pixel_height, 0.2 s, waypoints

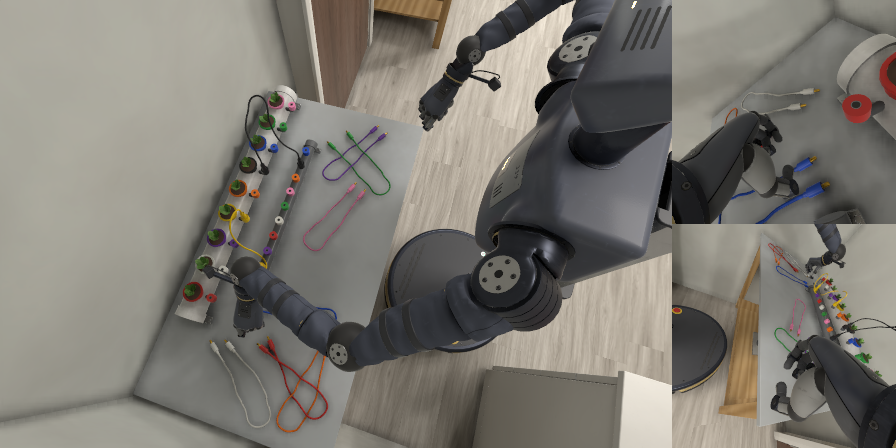R 243 966 651, 0 100 0, -71 0 -70, 12, tips 18 28 107, 18 66 108, 6 44 74, -10 41 66, -21 39 60. L -295 1059 100, 2 100 8, 23 -8 97, 24, tips 16 -19 107, 17 -72 108, 7 -43 74, -10 -41 66, -22 -39 59. Base. Camera 1106, -5 94 33, 100 5 0

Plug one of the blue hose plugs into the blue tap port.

R433123140500500500499t500500500i500500500m500500500r500500500l500500500 L252313043503499499489t501490499i501505500m500500500r500500500l500500500 B500500500
